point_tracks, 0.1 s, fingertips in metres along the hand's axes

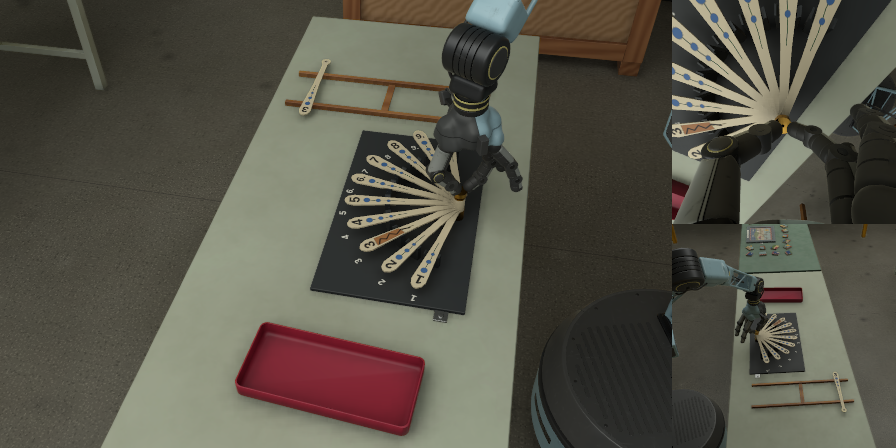R 234 -73 1358, 4 70 71, 95 -24 18, 5, tips 0 -14 172, 30 95 176, 0 14 176, -30 95 176. Camera 1008, -4 -70 -71
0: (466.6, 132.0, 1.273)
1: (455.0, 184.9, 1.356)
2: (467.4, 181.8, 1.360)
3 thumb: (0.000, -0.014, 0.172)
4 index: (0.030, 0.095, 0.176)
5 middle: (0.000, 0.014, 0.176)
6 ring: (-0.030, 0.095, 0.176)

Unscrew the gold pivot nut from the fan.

0: (465.2, 133.5, 1.277)
1: (454.8, 186.0, 1.360)
2: (464.8, 183.6, 1.363)
3 thumb: (0.000, -0.011, 0.171)
4 index: (0.030, 0.112, 0.167)
5 middle: (0.000, 0.000, 0.170)
6 ring: (-0.030, 0.112, 0.167)
